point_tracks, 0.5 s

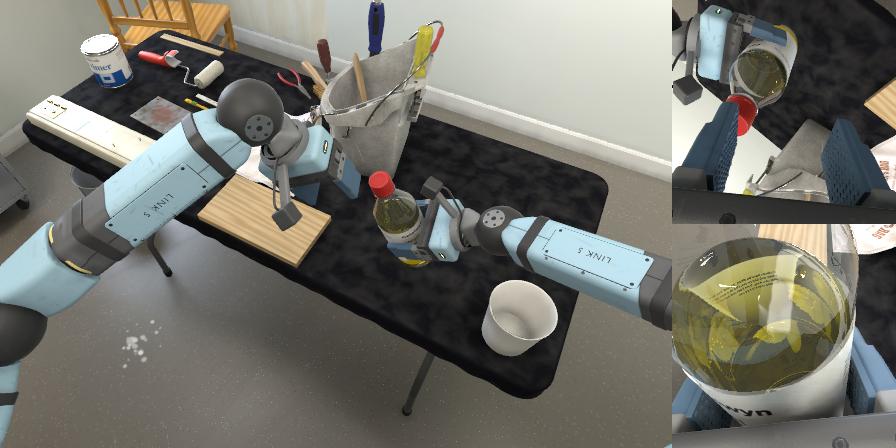R 123 10 793, -77 0 64, 33 -86 39, 73. L -7 -54 638, 53 43 73, -83 10 55, 62. Camera 829, -3 -60 -80
0: (467.1, 229.3, 0.716)
1: (396.3, 251.3, 0.775)
2: (410.0, 206.8, 0.811)
10: (278.2, 138.5, 0.550)
11: (307.5, 189.9, 0.660)
12: (354.2, 181.7, 0.615)

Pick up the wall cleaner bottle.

0: (445.4, 242.4, 0.694)
1: (381.2, 260.3, 0.774)
2: (397.2, 216.4, 0.798)
10: (279.8, 135.0, 0.553)
11: (308.3, 187.1, 0.662)
12: (355.1, 178.8, 0.618)
